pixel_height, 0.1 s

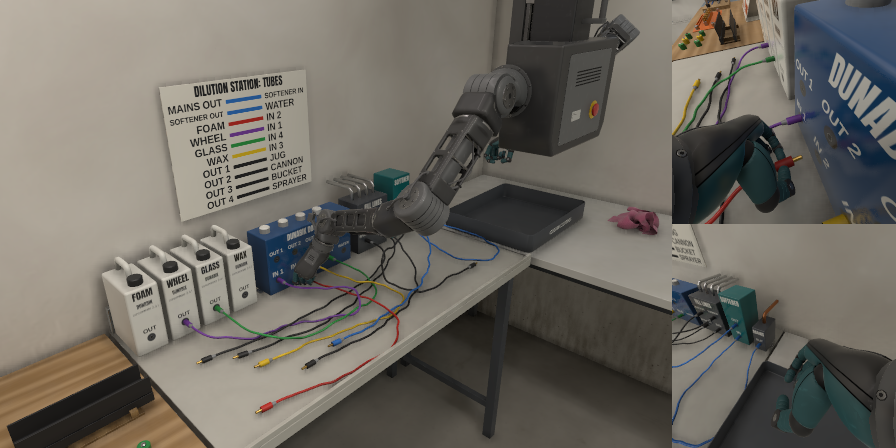R 589 534 1781, -15 89 -44, -74 20 64, 11, tips 17 29 106, 18 65 108, 7 43 74, -10 40 66. L -115 753 1340, -5 88 48, 64 -34 69, 2, tips 18 -35 105, 20 -58 107, 6 -46 61, -11 -44 55. Base. Camera 789, -1 39 92, 100 3 0

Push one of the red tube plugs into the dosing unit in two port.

R497164255500500500501t500500500i500500500m500500500r500500500 L306279036500500500498t501492496i501509495m500500500r500501501
